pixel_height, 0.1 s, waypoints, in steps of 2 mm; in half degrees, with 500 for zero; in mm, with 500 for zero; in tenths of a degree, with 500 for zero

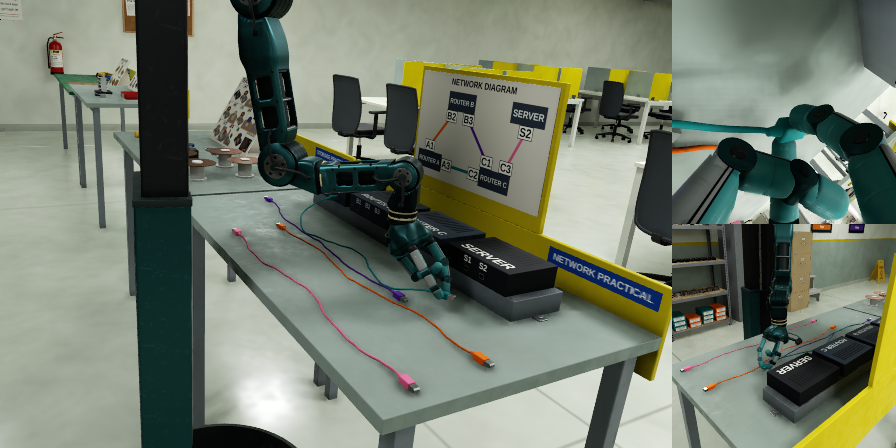R 238 468 1075, 52 74 -41, 58 -67 -47, 24, tips 0 29 106, 12 7 156, -15 9 157. Base. Camera 1369, 2 30 95, 100 -7 0

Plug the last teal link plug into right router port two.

R424275455500472500486t500500500i492496497m508495497 B500500500
